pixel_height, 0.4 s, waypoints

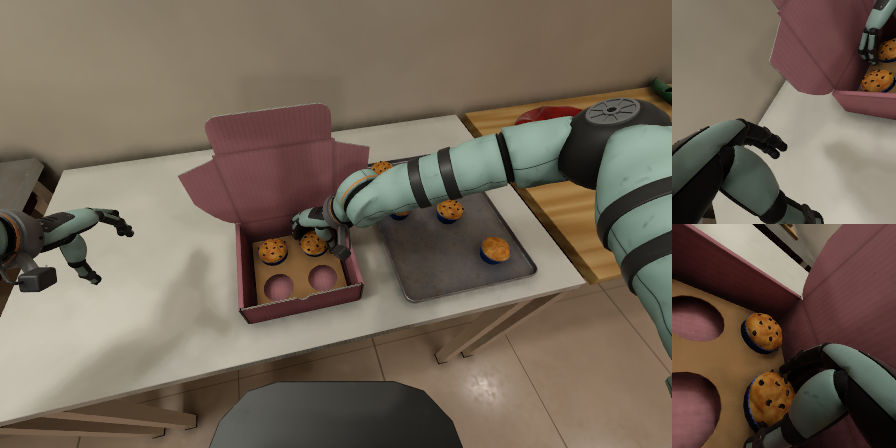R -44 531 341, 0 100 0, -88 0 48, 72, tips 13 -3 105, 20 81 106, 5 81 106. L -343 397 233, 0 100 0, -13 0 -99, 70, tips 13 2 104, 18 -80 105, 4 -81 105. Base. Head 0 50. Camera 571, 0 81 59, 100 0 0

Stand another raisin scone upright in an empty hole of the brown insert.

R321221105500503500501t500500500i500500500m500499500 L109252174500500500501t500500500i500500500m500500500
